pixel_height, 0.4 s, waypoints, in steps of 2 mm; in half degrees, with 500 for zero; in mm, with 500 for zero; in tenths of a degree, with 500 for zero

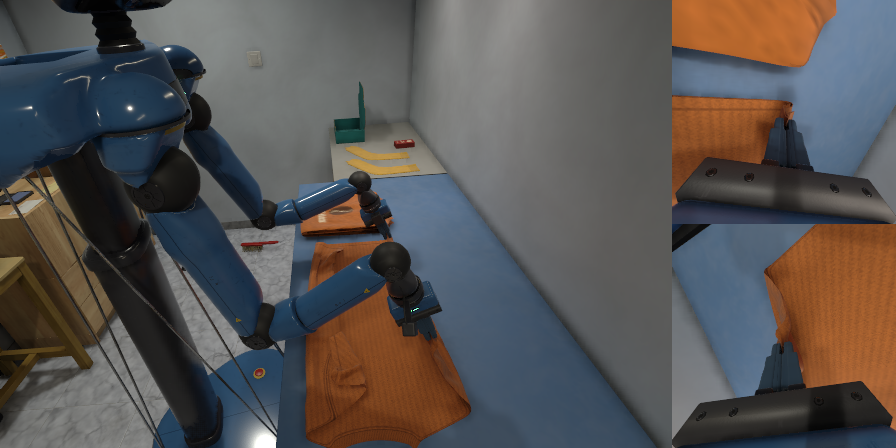R 168 623 520, 40 91 2, -91 40 -4, 4. L 137 698 1011, 40 92 2, 91 -40 4, 4. Base. Camera 1528, -3 54 84, 100 6 0

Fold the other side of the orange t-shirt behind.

R428330452500500500502 L394232415500500500499 B472506500
